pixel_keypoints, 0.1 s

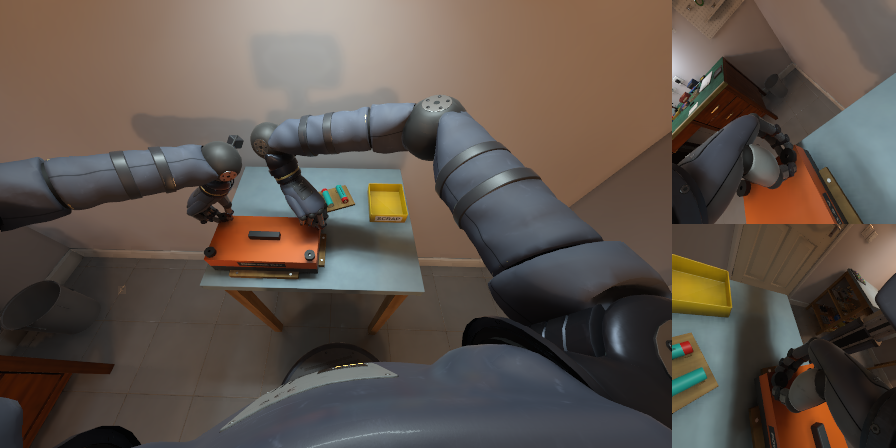R -61 -13 598, -6 53 85, 74 59 -32, 16, tips 15 31 124, 24 63 126, 6 61 123, -10 43 56, -22 42 51. L -304 -20 602, 8 57 81, 99 2 -11, 16, tips 16 -30 124, 24 -62 126, 6 -61 125, -10 -43 55, -22 -42 51. Base. Head -14 55. Camera 564, 0 -57 -82

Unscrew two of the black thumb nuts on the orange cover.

R475446500474487496479494504t501508498i500494499m500498500r500500500l501499501 L361440500390487501383487499t502491498i499505499m500503499r500500500l501500500 B500500500
